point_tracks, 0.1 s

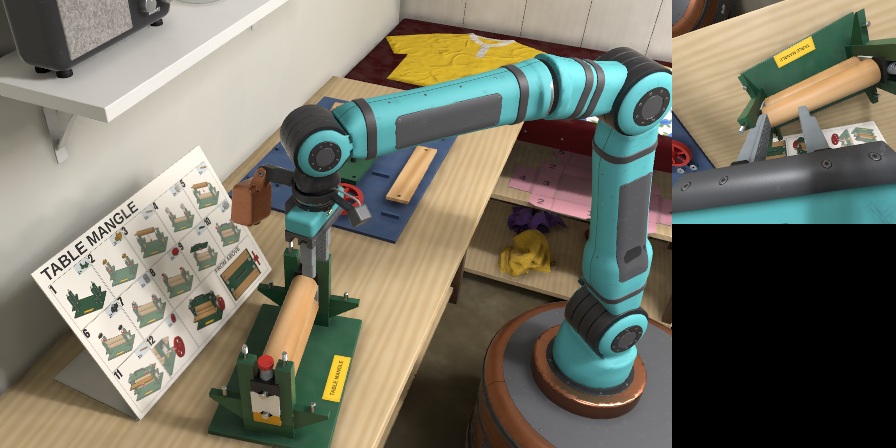R -33 60 1080, -1 79 61, -43 54 -72, 37. Base. Camera 934, 1 -79 -61
0: (314.2, 199.8, 1.007)
1: (322.4, 250.2, 1.100)
2: (306.6, 270.7, 1.059)
base: (0.000, 0.000, 0.000)

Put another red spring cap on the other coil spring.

0: (331.4, 179.1, 1.058)
1: (339.8, 229.0, 1.151)
2: (321.3, 247.6, 1.110)
